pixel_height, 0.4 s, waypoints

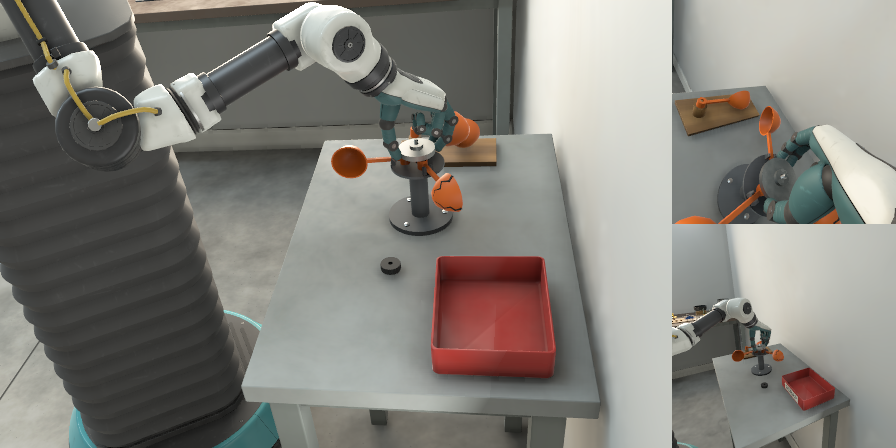R 54 506 864, 0 100 0, 94 0 35, 47, tips 15 15 124, 24 77 125, 6 77 125, -9 40 59, -21 39 53. Base. Camera 635, -8 59 80, 99 13 0

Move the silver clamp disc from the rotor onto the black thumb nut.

R415130153500500501485t501512499i499494499m500494498r499500499l500501499 B500500500
